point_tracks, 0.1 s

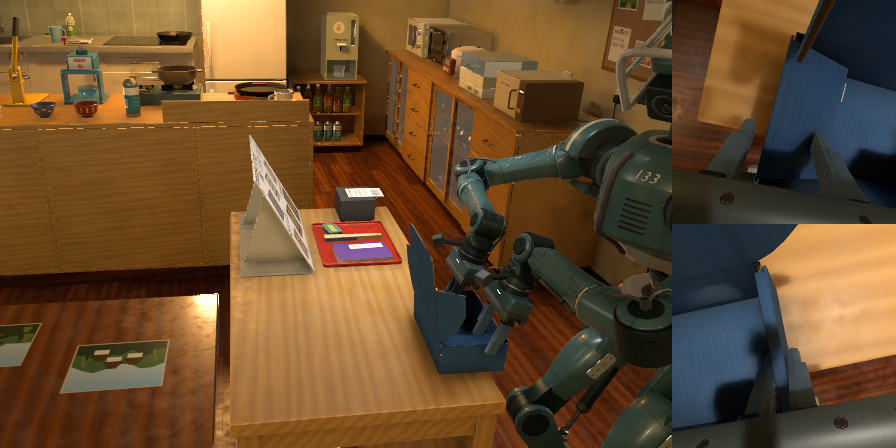R 258 183 1432, -37 87 33, -14 -40 91, 9. L 301 232 1241, -36 87 33, -16 -40 90, 56. Base. Camera 847, 3 -92 -40
0: (468.9, 257.6, 1.393)
1: (448.2, 305.0, 1.418)
2: (444.4, 298.5, 1.445)
10: (511.5, 288.1, 1.202)
11: (477.6, 327.6, 1.275)
12: (491.8, 349.3, 1.206)
base: (0.000, 0.000, 0.000)

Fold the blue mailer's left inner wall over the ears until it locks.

0: (468.9, 257.5, 1.393)
1: (448.2, 304.7, 1.419)
2: (444.6, 298.7, 1.444)
10: (511.5, 296.4, 1.202)
11: (477.6, 335.5, 1.275)
12: (491.9, 357.5, 1.207)
